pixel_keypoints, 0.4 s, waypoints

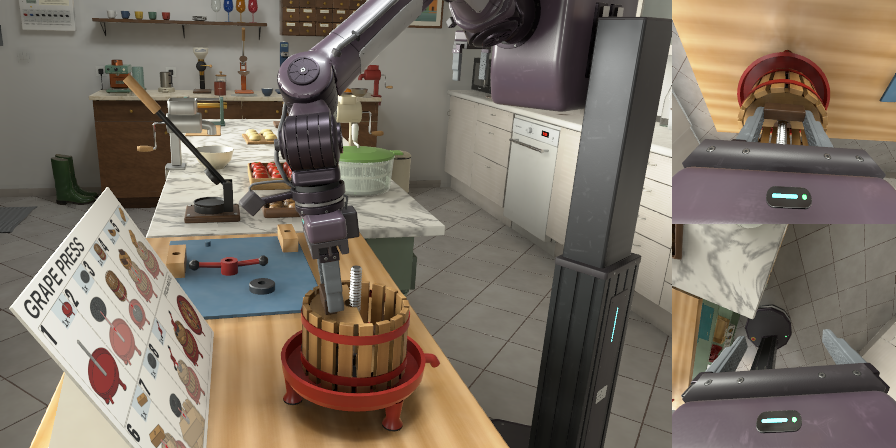R 381 -421 1670, -2 95 31, 76 -18 63, 110. L -6 92 798, 12 94 32, -16 -30 94, 55. Base. Camera 500, 3 -95 -31

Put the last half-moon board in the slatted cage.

R637212500619279500647277500 L492516516492624506498653524 B500500500
